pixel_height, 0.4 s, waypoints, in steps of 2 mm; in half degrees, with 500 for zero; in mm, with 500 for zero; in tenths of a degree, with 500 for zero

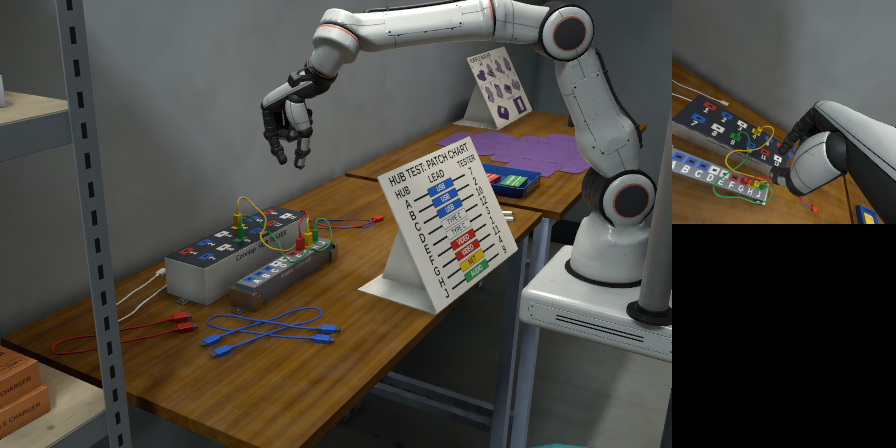R -92 417 1481, 6 99 9, -76 -1 65, 11, tips 21 43 177, 23 89 178, 8 62 105, -14 57 94, -30 55 85. Base. Camera 1560, 0 36 93, 100 -1 0

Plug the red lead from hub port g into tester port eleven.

R299161562499537501501t500500500i500500500m499500500r500500500l500501499 B500500500
